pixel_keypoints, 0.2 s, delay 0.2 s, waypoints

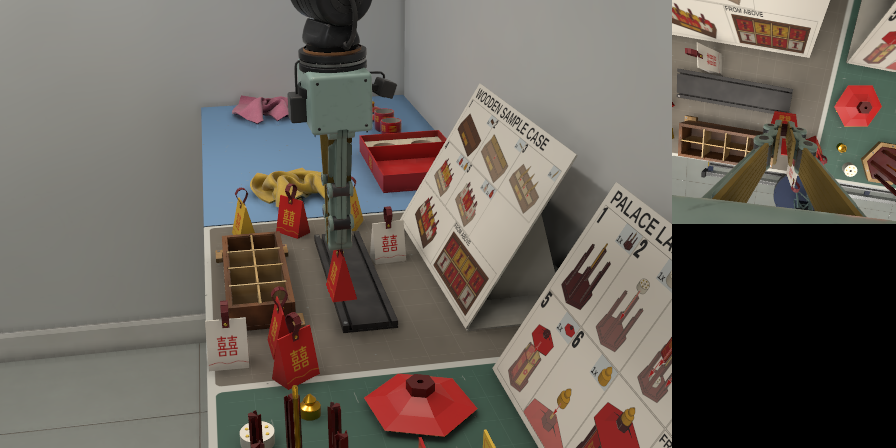R 4 10 1214, 3 92 40, 18 39 -90, 10. Camera 651, -3 -92 -40

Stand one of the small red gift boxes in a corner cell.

R452344593455449587456459592
